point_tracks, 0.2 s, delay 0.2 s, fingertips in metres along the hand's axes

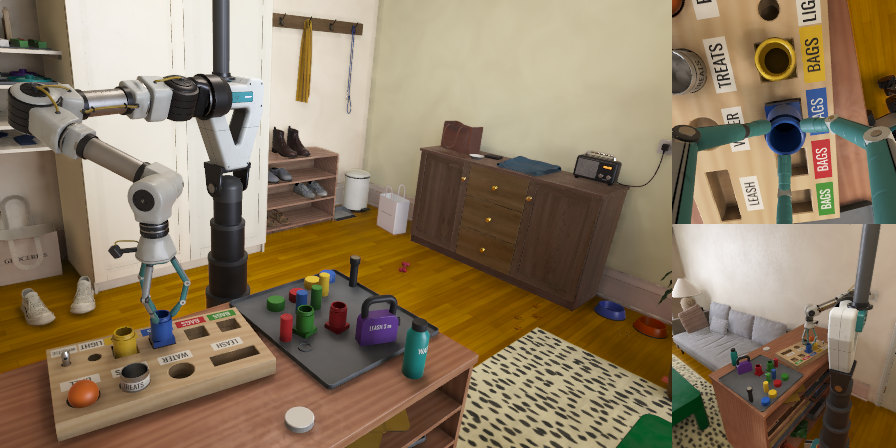R -409 210 1130, -7 93 36, 11 -36 93, 36, tips 0 -22 198, 22 13 199, -22 13 199. Base. Camera 738, 8 -93 -35
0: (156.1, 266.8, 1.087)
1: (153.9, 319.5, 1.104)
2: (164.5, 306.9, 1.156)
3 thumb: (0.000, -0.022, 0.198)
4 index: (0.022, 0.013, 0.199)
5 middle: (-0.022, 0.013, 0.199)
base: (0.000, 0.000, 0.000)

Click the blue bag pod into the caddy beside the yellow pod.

0: (156.3, 271.4, 1.090)
1: (155.5, 321.9, 1.115)
2: (163.3, 312.6, 1.153)
3 thumb: (0.000, -0.005, 0.193)
4 index: (-0.005, -0.001, 0.189)
5 middle: (0.004, -0.002, 0.189)
